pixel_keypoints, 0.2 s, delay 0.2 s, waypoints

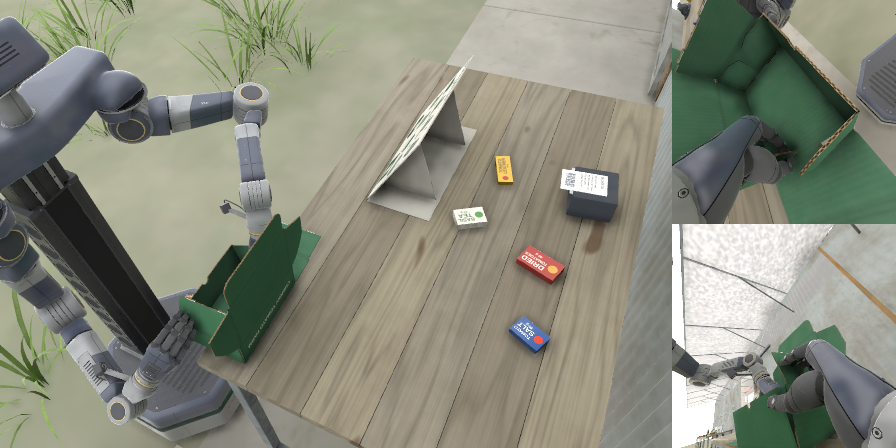R -366 223 1191, 44 -77 46, 37 -32 -88, 57, tips 16 19 128, 21 87 128, 5 96 125, -12 97 122, -28 97 106. L -165 126 1324, 35 46 82, 32 -88 36, 19, tips 18 -43 123, 19 -55 122, 3 -98 123, -12 -107 122, -28 -105 102. Base. Camera 1922, -9 -64 -76

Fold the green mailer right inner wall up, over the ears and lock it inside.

R313708494344642482346639512t500519492i500478496m500475498r500485500l501486503 L416548507439567506436580511t501480490i501511496m502490501r500500500l500500500 B500500500
